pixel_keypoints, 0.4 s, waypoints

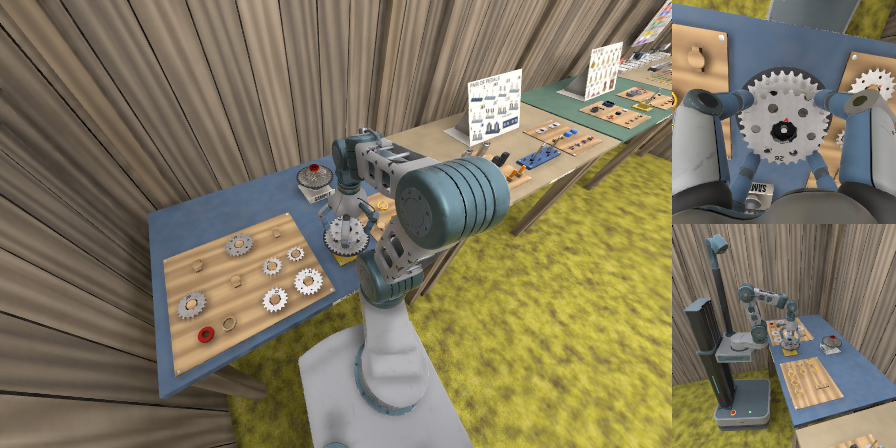R 33 10 717, 0 65 76, -99 -9 8, 103, tips 0 -61 157, 61 0 158, 0 61 158, -61 0 158. Base. Camera 673, 0 -65 -76

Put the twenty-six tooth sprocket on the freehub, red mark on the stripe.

R511463505528507505492503504t500505500i492500500m500492500r507500500 B500500500
